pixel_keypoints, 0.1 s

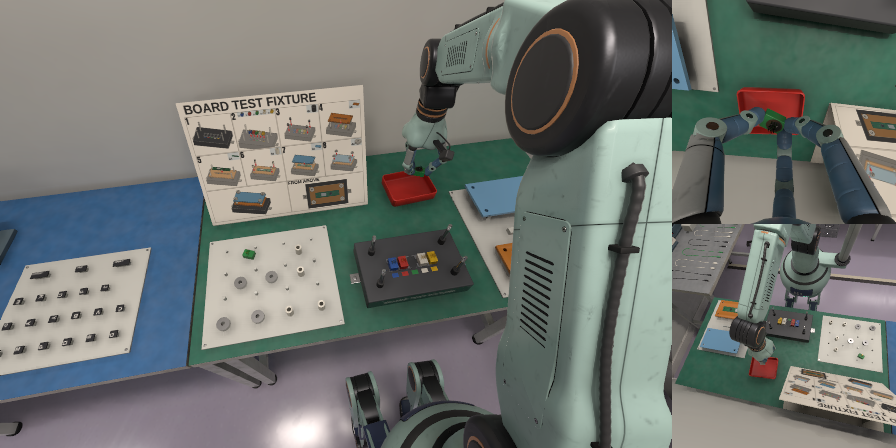R 192 -138 713, 0 58 82, -97 -19 13, 16, tips 0 -33 148, 7 4 146, -6 4 146. Base. Head -10 56. Camera 643, 0 -56 -83

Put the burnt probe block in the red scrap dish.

R583368584576423578568424570t500514496i495493496m505492496
